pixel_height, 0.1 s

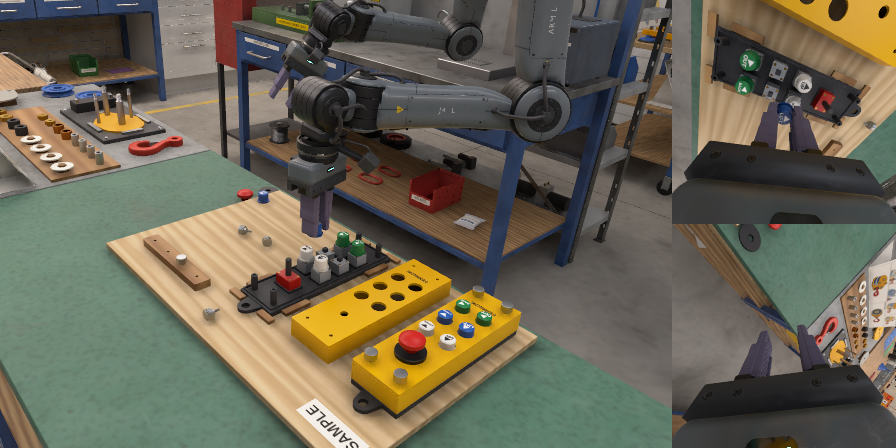R -110 381 1351, -53 84 -10, -80 -53 -26, 38. L -12 456 858, 0 100 0, -60 0 -80, 20. Base. Camera 565, 2 47 88, 100 -5 0

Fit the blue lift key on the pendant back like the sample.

R281096183500500500500 L337235093500520500480 B500500500
